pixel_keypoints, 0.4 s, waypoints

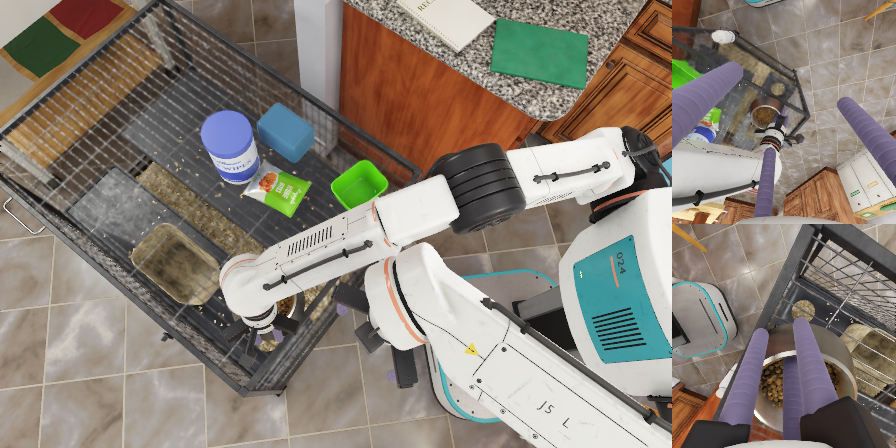R -142 230 977, 1 53 85, -80 52 -32, 34. L 71 149 672, -2 33 94, 13 94 -33, 116. Camera 1035, 2 -33 -94

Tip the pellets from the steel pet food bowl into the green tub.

R423629496443649496421672496 L561633500557725500542584500
